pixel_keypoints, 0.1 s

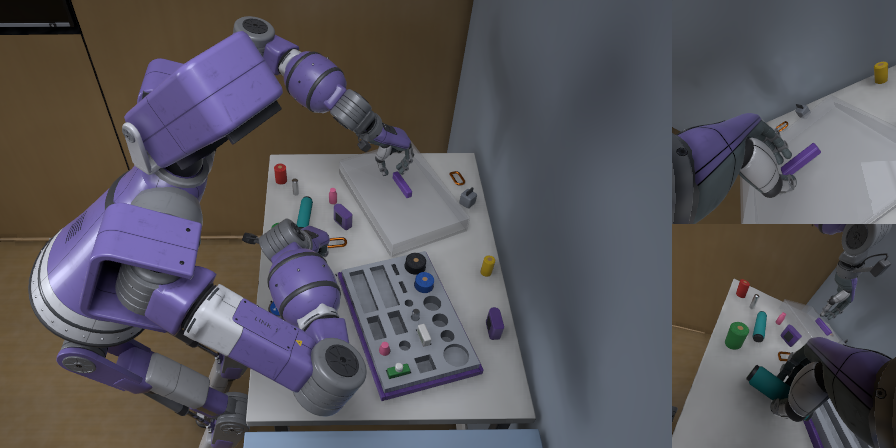R -62 87 1364, 1 66 75, 47 -67 58, 25, tips 16 27 124, 23 67 125, 6 66 125, -10 40 61. L 138 -133 1500, 1 66 75, -95 25 -20, 23, tips 15 -28 124, 23 -66 125, 6 -66 125, -10 -40 66. Base. Camera 1141, 0 -66 -75

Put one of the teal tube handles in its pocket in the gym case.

R480504486477563491485551483t501512497i499495499m500493498r500500498 L540351500525411501551406499t500511500i500489500m500489500r500500499 B500500500
